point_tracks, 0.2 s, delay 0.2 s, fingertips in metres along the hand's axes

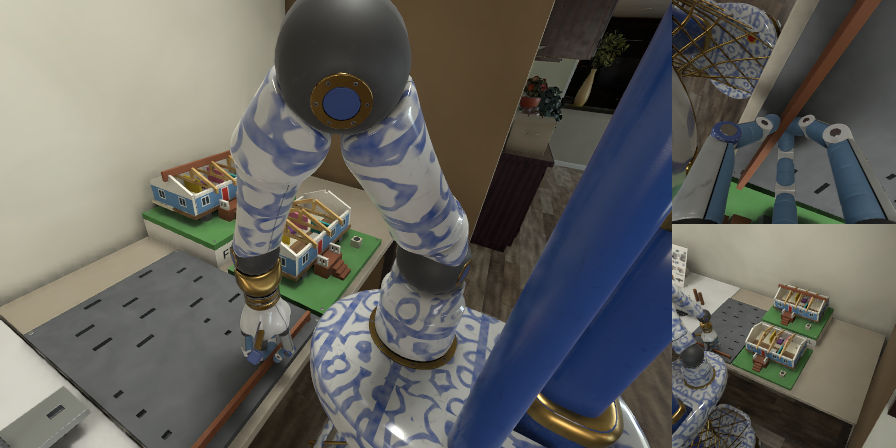R -128 257 602, -1 86 52, -88 -25 40, 4, tips 0 -13 146, 7 6 144, -6 6 145. Base. Camera 558, 7 -86 -51
0: (264.0, 309.4, 0.540)
1: (275.7, 354.5, 0.597)
2: (266.2, 349.4, 0.607)
3 thumb: (0.000, -0.013, 0.146)
4 index: (0.007, 0.006, 0.144)
5 middle: (-0.006, 0.006, 0.145)
base: (0.000, 0.000, 0.000)

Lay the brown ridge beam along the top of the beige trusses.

0: (263.6, 300.3, 0.531)
1: (279.7, 349.3, 0.584)
2: (261.7, 339.8, 0.602)
3 thumb: (0.000, 0.014, 0.128)
4 index: (-0.019, -0.011, 0.121)
5 middle: (0.022, -0.013, 0.119)
